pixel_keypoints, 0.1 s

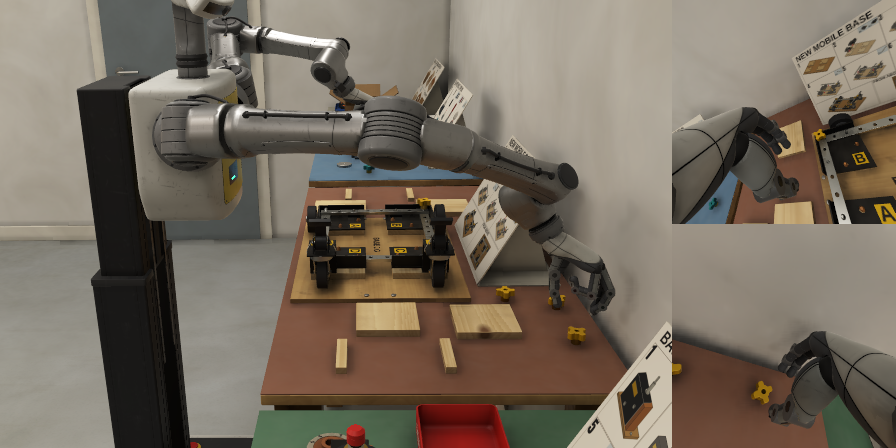R 458 150 1376, 1 95 32, 93 10 -34, 50, tips 13 18 134, 25 84 136, 6 84 135, -11 44 71. L 97 -241 2020, 6 94 33, -95 15 -27, 46, tips 14 -20 134, 26 -82 136, 6 -82 135, -11 -43 71. Base. Camera 1508, -2 -95 -33

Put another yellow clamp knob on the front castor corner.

R747544508724628507760633511t500500500i500500500r501500500 L532307500521373499545368500t500500500i500500500r500500499 B500500500
